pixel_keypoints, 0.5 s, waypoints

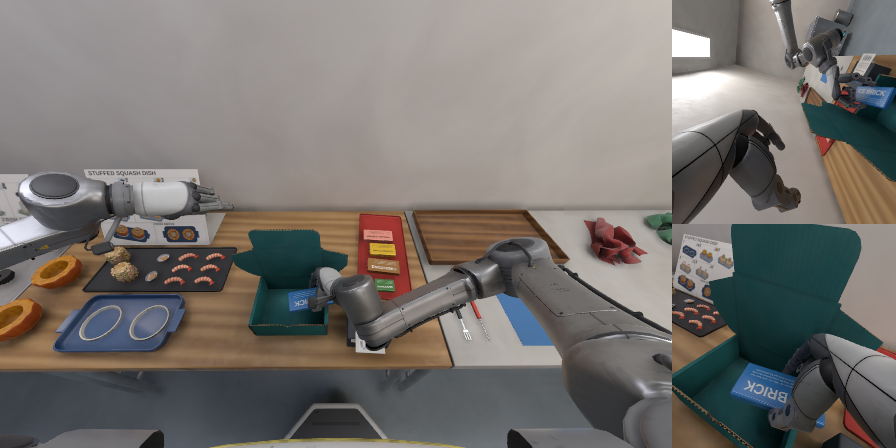R -66 209 647, -40 69 60, -16 -70 69, 34, tips 13 16 134, 16 84 135, 7 48 68, -11 47 60. L -293 -35 540, 26 4 96, -95 18 25, 41, tips 12 -12 134, 16 -90 136, 6 -47 80, -11 -44 72. Base. Head 0 46. Camera 1624, 0 -69 -72

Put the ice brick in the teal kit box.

R463573510450611527452593510t501527494i503474494m500500500r500500500 L329467500367480501390473498t500501500m500500500r500500500 B500500500 E500500
